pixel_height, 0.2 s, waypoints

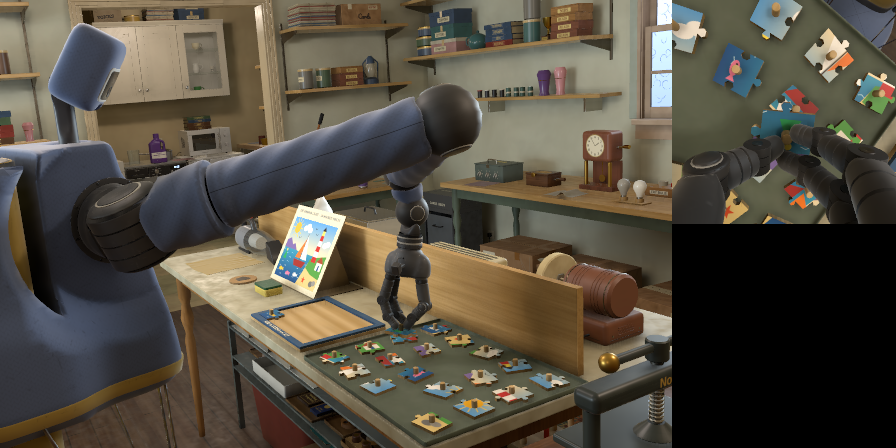R 118 557 1556, -13 99 -3, -86 -10 51, 0, tips 0 -11 176, 15 15 178, -15 4 177. Base. Camera 656, -2 20 98, 100 8 0

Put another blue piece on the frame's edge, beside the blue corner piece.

R374298130500511497500t500504498i500495498m500499500 B500500500
